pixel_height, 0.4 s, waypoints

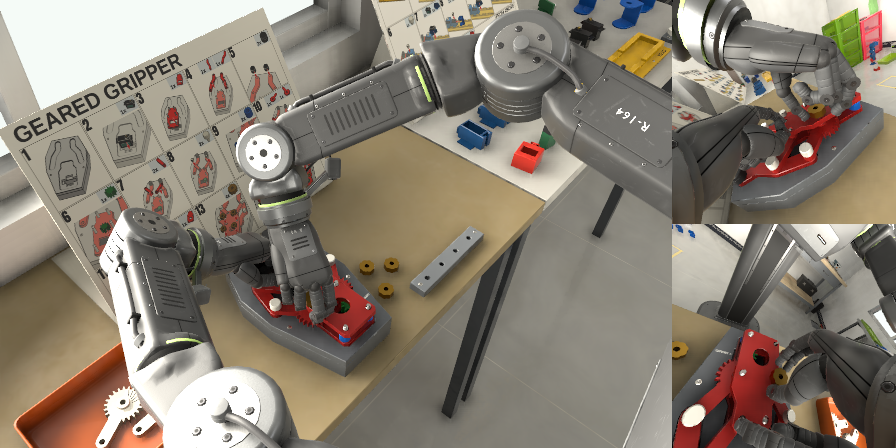R -20 625 465, 1 100 -1, 39 -2 -92, 27, tips 13 19 105, 20 58 106, 5 58 106, -8 34 55, -18 33 50. L -76 647 499, 36 93 -5, -69 22 -69, 0, tips 27 -65 79, 24 -92 102, 4 -33 54, -8 -31 50, -19 -31 46. Base. Camera 701, 1 72 69, 100 -1 0

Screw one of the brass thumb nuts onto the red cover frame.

R312296077501495500499t499502500i500500500m500500500r500501499l501500499 L271290050499500502500t500500500i497508502m500500500r500500499l501500500 B499500500
